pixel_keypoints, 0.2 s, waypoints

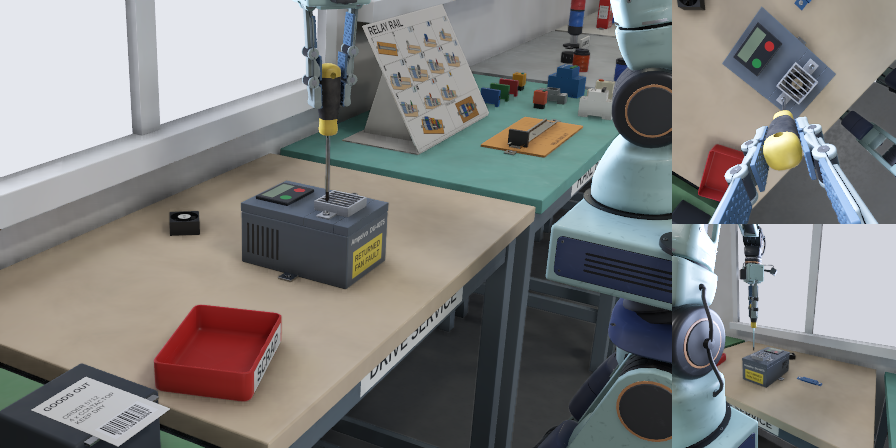R -9 -188 1309, -2 93 36, 91 -13 40, 31. Base. Camera 593, 3 -93 -36

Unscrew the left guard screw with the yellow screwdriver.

R493181503477308511507309495 B500500500
